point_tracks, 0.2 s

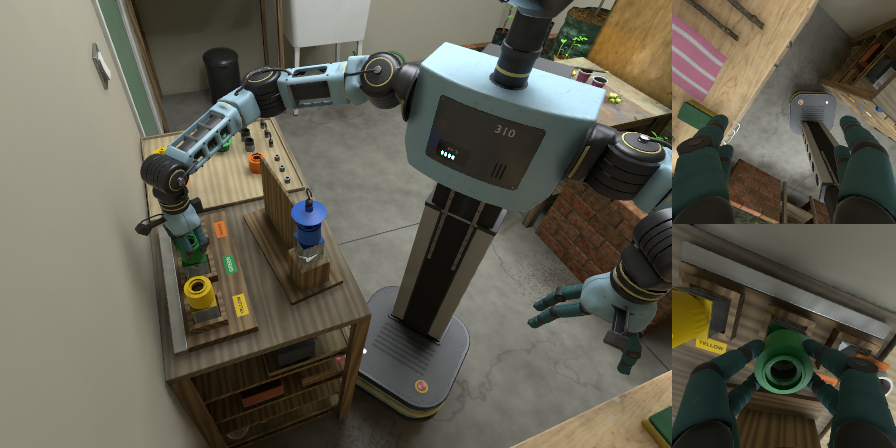R -348 51 952, -5 67 74, -67 -57 47, 37, tips 19 -27 130, 19 26 130, -19 27 130, -19 -27 131. L 382 172 624, -5 67 74, -84 -43 33, 112, tips 19 66 131, 19 -66 131, -19 -66 131, -19 66 131. Base. Camera 1708, 5 -67 -74
0: (176.4, 208.9, 0.863)
1: (194.6, 251.5, 0.938)
2: (182.6, 237.3, 0.965)
3: (0.019, -0.027, 0.130)
4: (0.019, 0.026, 0.130)
5: (-0.019, 0.027, 0.130)
6: (-0.019, -0.027, 0.131)
10: (625.4, 291.1, 0.536)
11: (537.6, 312.1, 0.646)
12: (626.0, 356.2, 0.602)
13: (0.019, 0.066, 0.131)
14: (0.019, -0.066, 0.131)
15: (-0.019, -0.066, 0.131)
16: (-0.019, 0.066, 0.131)
base: (0.000, 0.000, 0.000)

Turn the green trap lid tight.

0: (176.4, 209.1, 0.863)
1: (187.2, 251.4, 0.938)
2: (189.7, 237.8, 0.966)
3: (0.018, -0.012, 0.126)
4: (0.019, 0.001, 0.121)
5: (-0.019, 0.001, 0.121)
6: (-0.019, -0.001, 0.122)
10: (625.4, 291.5, 0.536)
11: (537.6, 312.4, 0.646)
12: (626.1, 356.4, 0.602)
